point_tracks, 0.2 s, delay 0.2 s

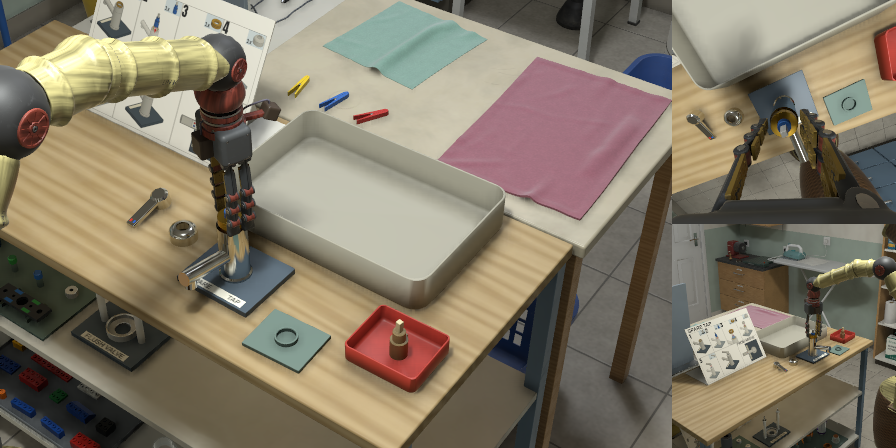R -168 -22 1784, 0 76 65, 54 55 -64, 52. Camera 1299, -1 -76 -66
0: (224.1, 149.1, 1.705)
1: (218.6, 197.2, 1.807)
2: (240.3, 221.8, 1.761)

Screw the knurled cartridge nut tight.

0: (224.0, 149.4, 1.706)
1: (224.4, 204.2, 1.794)
2: (234.1, 215.2, 1.774)
